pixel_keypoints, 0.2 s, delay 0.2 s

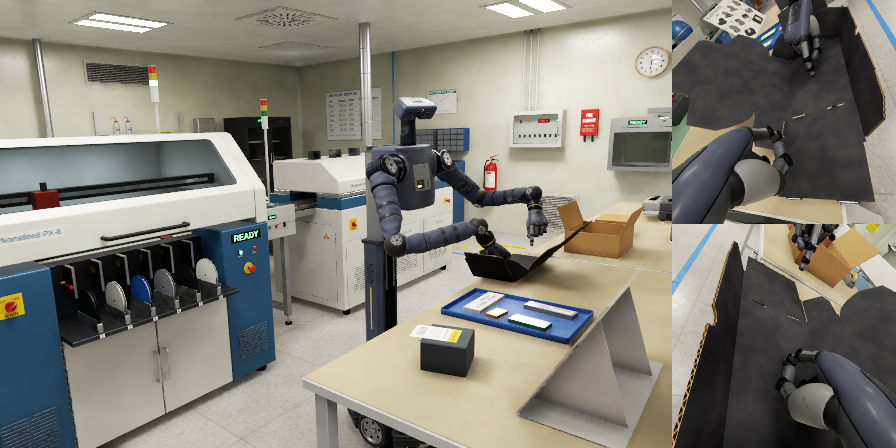R 627 189 1922, 3 98 19, 92 -10 37, 0, tips 33 78 94, 29 110 121, 5 40 64, -10 37 58, -22 37 54. L 860 73 2145, 4 98 19, 20 -19 96, 0, tips 33 -78 94, 29 -109 122, 5 -40 64, -10 -37 59, -22 -37 55. Base. Camera 1428, -3 -98 -19

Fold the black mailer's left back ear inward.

R660529502655574501659574501t500500500i499493503m500500500r500500500l500500500 L704490488702529492704531492t500500501i500500500m500500500r500500500l500500500 B500500500
